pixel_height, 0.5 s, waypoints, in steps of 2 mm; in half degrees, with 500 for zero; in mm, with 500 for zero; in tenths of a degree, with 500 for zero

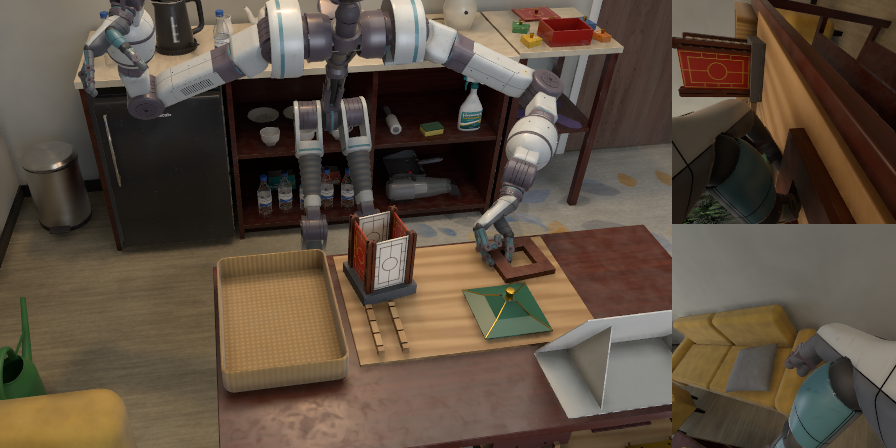R -557 758 1610, 45 58 -68, -89 29 -34, 119, tips 21 -14 152, 30 130 154, 6 130 155. L 468 1205 1427, 21 64 -73, 96 0 28, 16, tips 22 -32 153, 23 -84 154, 9 -54 89. Base. Camera 2015, 1 61 79, 100 -1 0

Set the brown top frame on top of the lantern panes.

R116075628501500501500 L499250418499500500485t502478494i503521494m500500494 B500500500
